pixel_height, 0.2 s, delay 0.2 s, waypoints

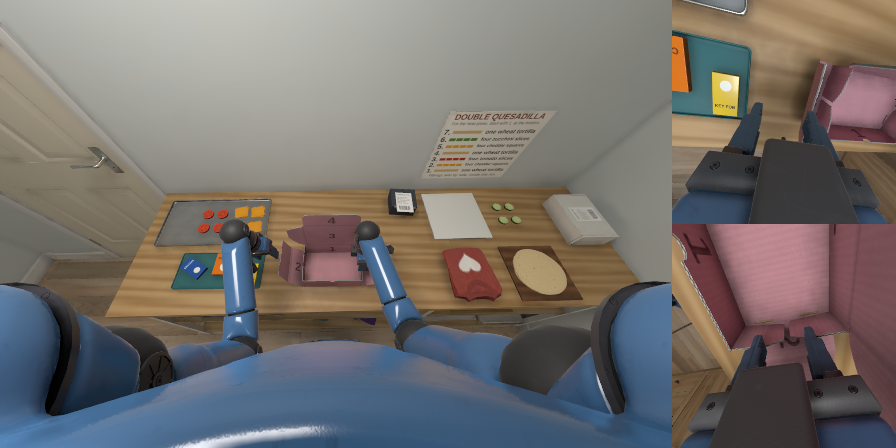R 101 828 360, 1 100 -1, -1 1 100, 52. L -254 763 357, 14 98 14, 99 -15 2, 56. Base. Head 0 57. Camera 910, 0 84 54, 100 0 0

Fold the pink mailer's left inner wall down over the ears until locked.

R360262073500500501501 L272256110502500500500 B500500500 E497500
